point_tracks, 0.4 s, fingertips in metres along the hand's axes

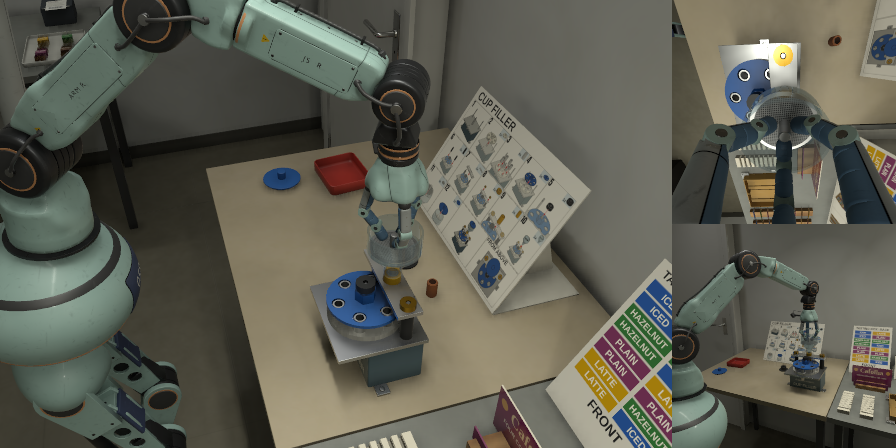R 93 17 1043, 1 78 63, 96 16 -22, 18, tips 0 -17 146, 14 8 147, -15 9 146. Base. Camera 1727, -2 -78 -62
0: (396.2, 171.9, 0.968)
1: (381.3, 231.8, 1.047)
2: (404.4, 235.5, 1.039)
3 thumb: (0.000, -0.017, 0.146)
4 index: (0.014, 0.008, 0.147)
5 middle: (-0.015, 0.009, 0.146)
base: (0.000, 0.000, 0.000)

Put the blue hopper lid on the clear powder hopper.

0: (396.2, 161.0, 0.957)
1: (380.5, 222.3, 1.036)
2: (405.1, 226.1, 1.028)
4 index: (0.016, 0.009, 0.147)
